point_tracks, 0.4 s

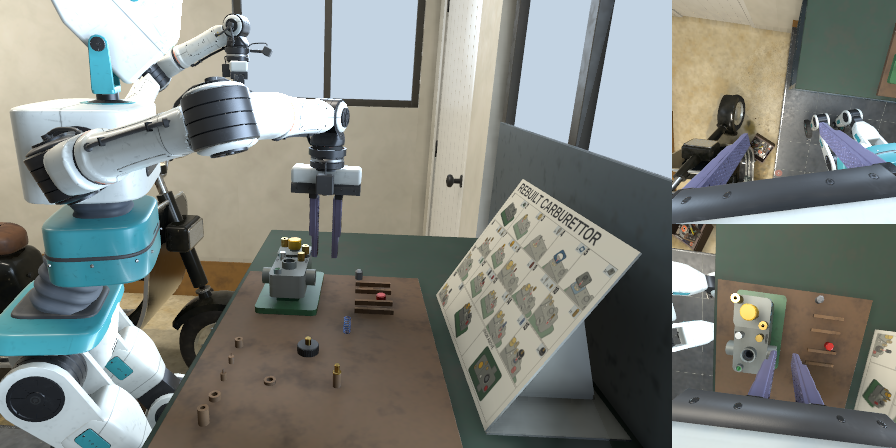R -22 51 956, -3 95 30, 100 5 -6, 27. L -282 -302 1424, -2 96 29, 22 29 -93, 128. Base. Camera 455, 2 -96 -29
0: (325.5, 189.7, 0.920)
1: (311.9, 248.4, 0.957)
2: (335.8, 249.8, 0.954)
10: (237.5, 77.3, 1.389)
11: (239.8, 122.5, 1.355)
12: (238.1, 117.7, 1.493)
base: (0.000, 0.000, 0.000)

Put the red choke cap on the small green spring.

0: (366.9, 215.0, 0.940)
1: (352.0, 271.8, 0.977)
2: (377.0, 272.9, 0.974)
10: (237.4, 77.2, 1.389)
11: (239.7, 122.4, 1.355)
12: (238.1, 117.7, 1.493)
